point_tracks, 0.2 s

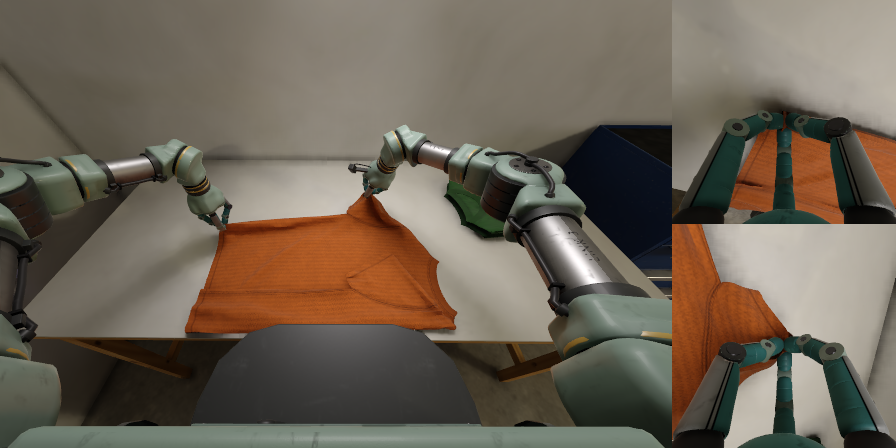R 113 -112 788, -20 36 91, 52 -75 41, 2, tips 0 -9 144, 8 4 144, -8 5 144. L -358 1 715, 0 62 78, 50 -68 54, 2, tips 0 10 143, 7 -3 143, -7 -4 143. Base. Head 0 48. Camera 1389, 0 -67 -75
0: (381.0, 170.7, 0.679)
1: (366.3, 192.8, 0.784)
2: (369.2, 188.3, 0.793)
3: (0.000, -0.009, 0.144)
4: (0.008, 0.004, 0.144)
5: (-0.008, 0.005, 0.144)
10: (203.3, 195.8, 0.621)
11: (223.1, 221.0, 0.721)
12: (217.8, 225.7, 0.709)
13: (0.000, 0.010, 0.143)
14: (0.007, -0.003, 0.143)
15: (-0.007, -0.004, 0.143)
base: (0.000, 0.000, 0.000)
head: (0.001, 0.836)

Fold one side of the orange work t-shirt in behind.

0: (382.2, 170.3, 0.670)
1: (366.6, 193.7, 0.773)
2: (370.9, 187.2, 0.786)
3: (0.000, 0.008, 0.133)
4: (-0.015, -0.008, 0.127)
5: (0.015, -0.009, 0.126)
10: (202.6, 195.9, 0.618)
11: (223.6, 220.3, 0.719)
12: (216.3, 226.7, 0.703)
13: (0.000, -0.005, 0.134)
14: (-0.015, 0.008, 0.127)
15: (0.015, 0.009, 0.126)
head: (-0.001, 0.836)
